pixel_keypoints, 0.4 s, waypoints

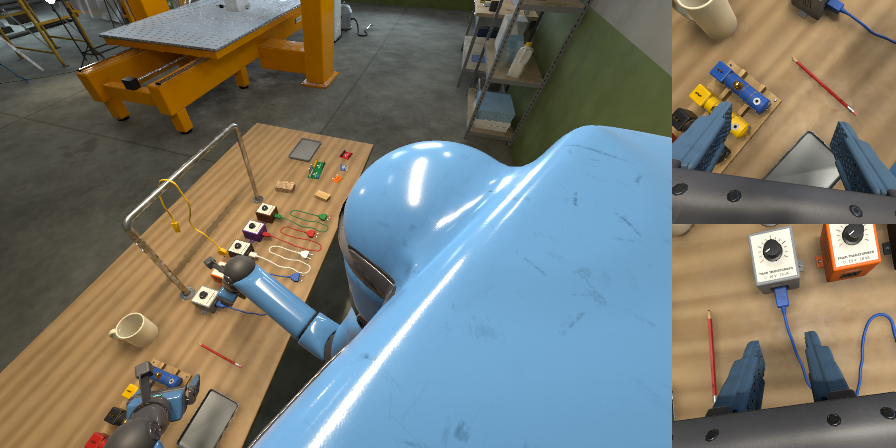R -329 222 839, -41 48 77, 32 -72 62, 40. L -391 388 646, -28 14 95, 96 -3 29, 94. Camera 928, 0 -65 -76

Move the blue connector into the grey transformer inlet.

done
